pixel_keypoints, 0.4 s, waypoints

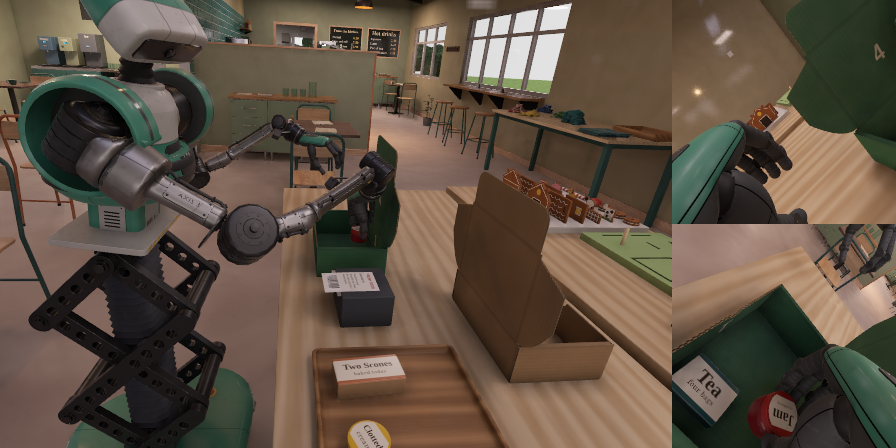R 61 15 1031, 7 90 43, -28 -39 88, 35, tips 15 20 124, 21 70 126, 4 69 126, -13 63 121, -27 66 109. L -21 -187 1305, 40 88 24, -88 30 37, 40, tips 15 -19 124, 21 -74 125, 4 -74 125, -13 -75 121, -28 -77 109. Base. Camera 1315, 5 -92 -39

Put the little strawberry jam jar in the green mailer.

R520476524525543531520532517t501512498i500492498m500496499r500501500l500500500 L478365499486419498500411501t500500500i500500500m500500500 B500500500
